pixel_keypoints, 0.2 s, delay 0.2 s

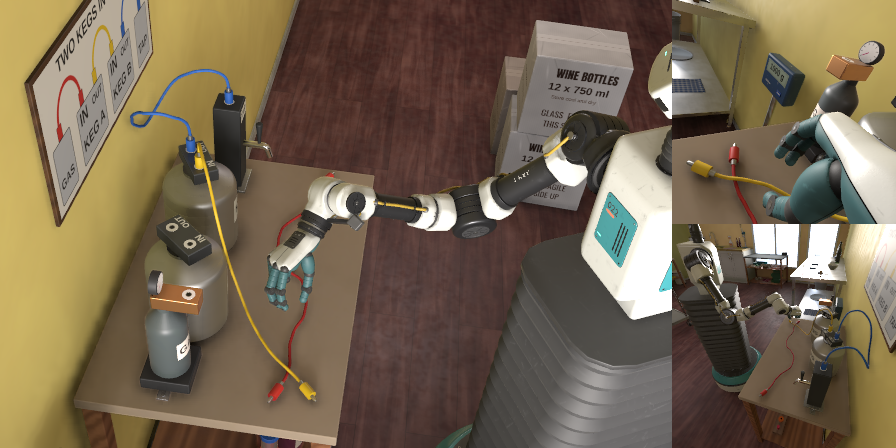R -86 151 1676, -3 95 32, -76 19 -63, 37, tips 15 21 124, 24 73 125, 6 73 125, -10 40 66, -21 39 60. Base. Camera 2163, 7 -73 -69

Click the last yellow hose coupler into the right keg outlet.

R457527501466606499446616502t500500500i500500500m500500500r500500500l500500500 B525597526
